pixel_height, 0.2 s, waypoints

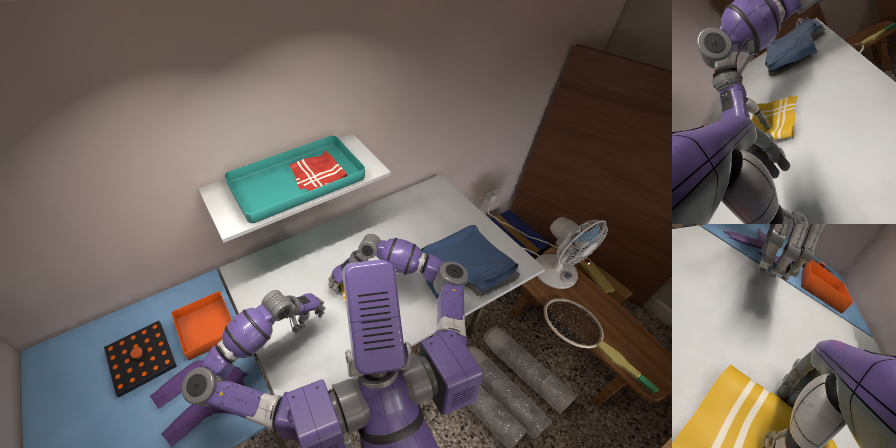R -11 1311 865, 3 100 1, -96 3 -28, 37, tips 15 20 124, 21 73 125, 4 72 125, -13 72 122. L -122 1234 695, -1 100 0, -71 0 -70, 48, tips 15 -15 125, 21 -78 125, 4 -78 125, -13 -79 122. Base. Camera 1329, -3 74 67, 100 3 0

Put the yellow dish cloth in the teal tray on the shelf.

R345287018500500500492t500504500i500496500m500495500r500494500 L311318095500500500499t500500500i500500500r500500500 B500500500
